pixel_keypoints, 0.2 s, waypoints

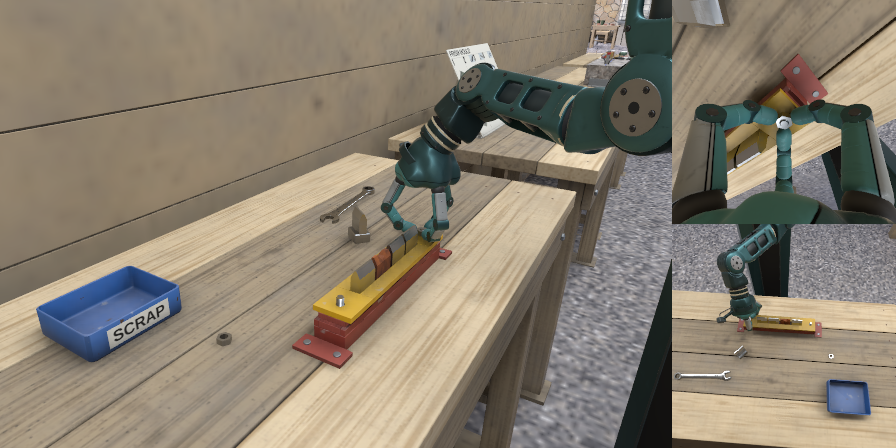R 141 19 821, -1 92 39, 96 11 -24, 18, tips 0 -17 136, 15 9 137, -15 8 136. Base. Camera 389, 1 -92 -40

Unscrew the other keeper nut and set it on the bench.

R590410499579514501591518500t500505497i493496495m507496496 B500500500
